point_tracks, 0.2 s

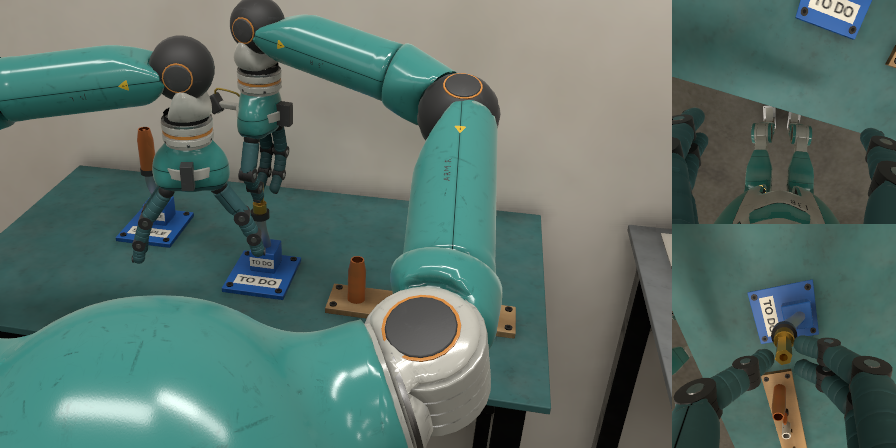R -106 -55 1097, -2 87 49, 33 -46 82, 16, tips 0 -17 145, 12 16 146, -12 16 147. L -175 29 963, -1 87 50, 100 -2 5, 126, tips 0 75 145, 12 -74 147, -12 -74 147. Base. Camera 1502, 1 -87 -50
0: (259.3, 107.1, 1.038)
1: (256.5, 190.7, 1.082)
2: (266.9, 180.2, 1.112)
3: (0.000, -0.017, 0.145)
4: (0.012, 0.016, 0.146)
5: (-0.012, 0.016, 0.147)
10: (189.6, 160.2, 0.903)
11: (255.2, 244.8, 0.967)
12: (139.5, 246.7, 0.959)
13: (0.000, 0.075, 0.145)
14: (0.012, -0.074, 0.147)
15: (-0.012, -0.074, 0.147)
base: (0.000, 0.000, 0.000)

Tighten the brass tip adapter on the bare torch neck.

0: (259.6, 106.4, 1.040)
1: (263.0, 190.1, 1.084)
2: (261.3, 178.8, 1.115)
3: (0.000, -0.018, 0.146)
4: (0.012, 0.017, 0.146)
5: (-0.012, 0.017, 0.147)
10: (189.6, 160.2, 0.903)
11: (255.1, 244.7, 0.966)
12: (139.4, 246.7, 0.959)
